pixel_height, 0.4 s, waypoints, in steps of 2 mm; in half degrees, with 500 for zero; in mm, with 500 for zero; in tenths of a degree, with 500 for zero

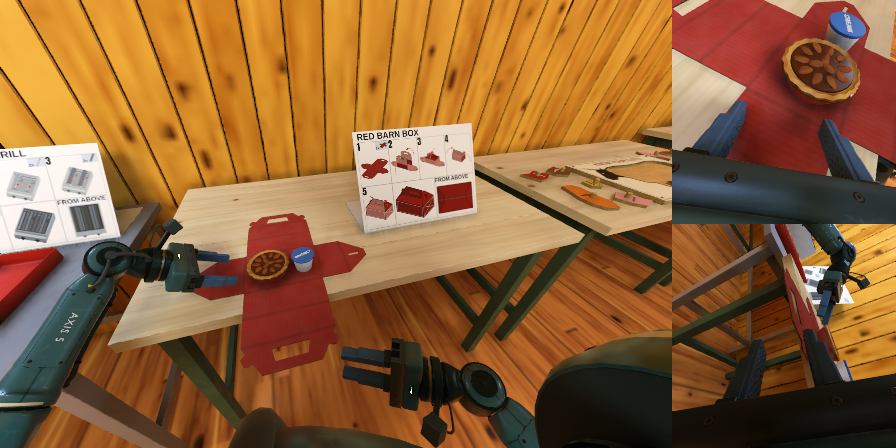R 24 449 189, -97 12 23, -6 -97 24, 40. L -263 414 386, 69 57 45, 54 0 -84, 75. Base. Camera 1263, 0 59 81, 100 0 0

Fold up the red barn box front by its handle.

R318353409500502499478 L229274414 B500500500
